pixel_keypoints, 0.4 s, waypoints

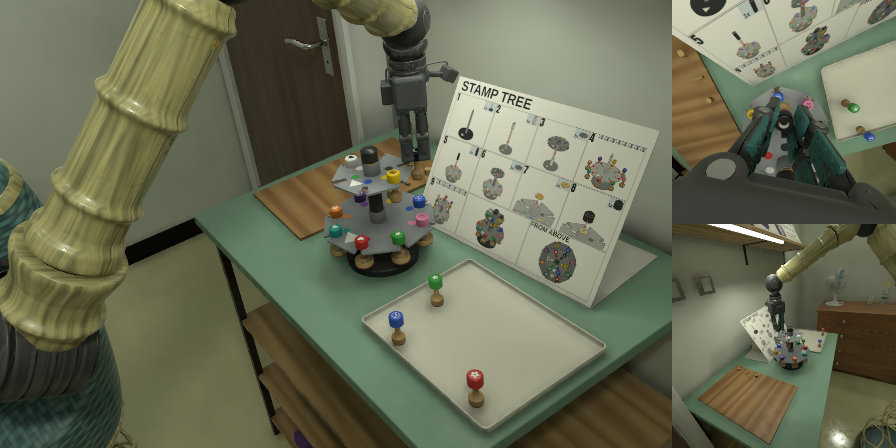R 143 -138 1221, 15 83 53, -8 55 -83, 21. Base. Camera 779, -15 -83 -54

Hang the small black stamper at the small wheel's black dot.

R563295498569384491569392505 B500500500
